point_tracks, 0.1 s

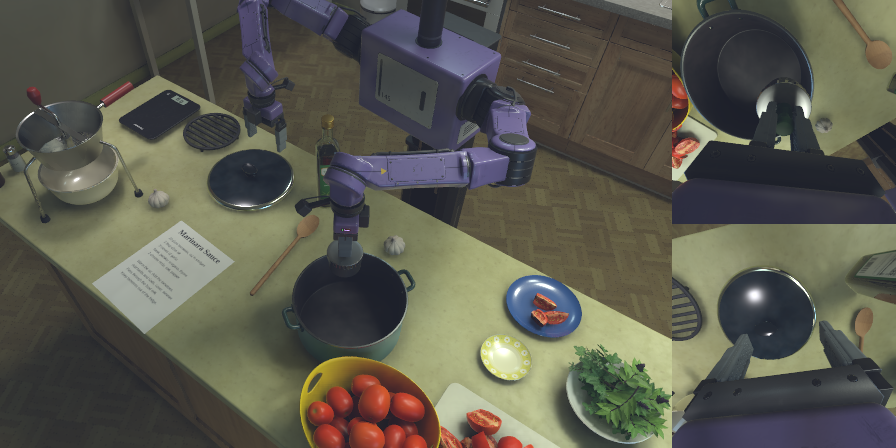R -188 -231 1475, -1 66 75, 81 45 -39, 94. L 20 47 1171, -1 66 75, 4 -75 66, 23. Base. Camera 1116, 1 -66 -75
0: (261.5, 100.7, 1.385)
1: (249.9, 129.6, 1.497)
2: (281.8, 145.8, 1.452)
10: (345.7, 206.5, 1.081)
11: (344.5, 237.2, 1.185)
12: (343.9, 252.6, 1.157)
base: (0.000, 0.000, 0.000)

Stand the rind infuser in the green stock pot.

0: (261.6, 100.6, 1.385)
1: (250.0, 129.4, 1.497)
2: (281.9, 145.7, 1.453)
10: (346.0, 210.3, 1.092)
11: (344.6, 244.4, 1.189)
12: (344.3, 251.6, 1.175)
